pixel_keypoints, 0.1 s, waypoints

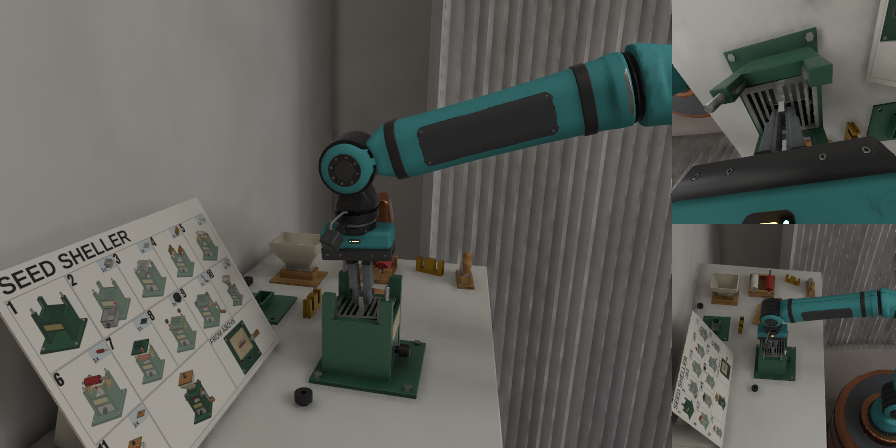R 44 117 826, 9 93 34, -97 0 26, 7. Camera 446, 1 -97 -25

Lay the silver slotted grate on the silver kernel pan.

R526529505532629508520627506
